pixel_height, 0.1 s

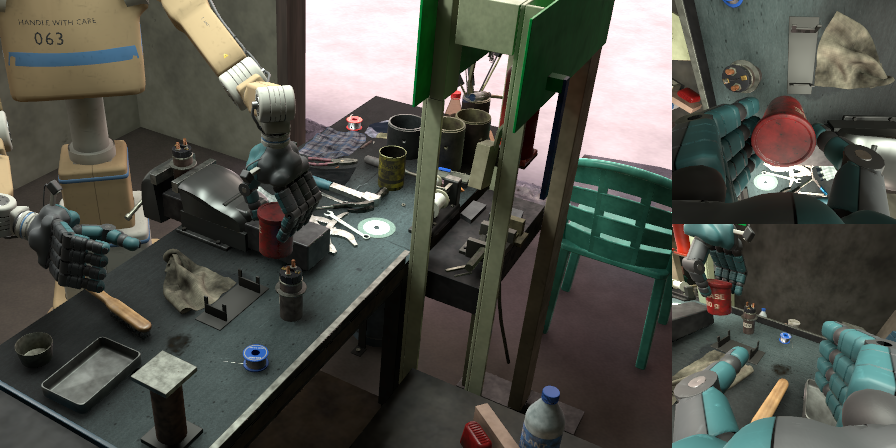R -438 916 1329, 94 15 -29, -26 -21 -94, 104, tips 0 -67 180, 43 63 184, 14 63 184, -14 63 184, -43 63 184. L -112 906 1469, -1 100 -1, -86 0 50, 68, tips 0 49 180, 43 -45 184, 14 -45 184, -14 -45 184, -43 -44 184. Camera 1094, 1 53 85, 100 -2 0

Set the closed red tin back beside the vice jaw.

R111253178500500500501t500499500i500500500m500500500r500500500l500500500 L284214186502502498486t500474495i500513498m500514498r500514498l500513498
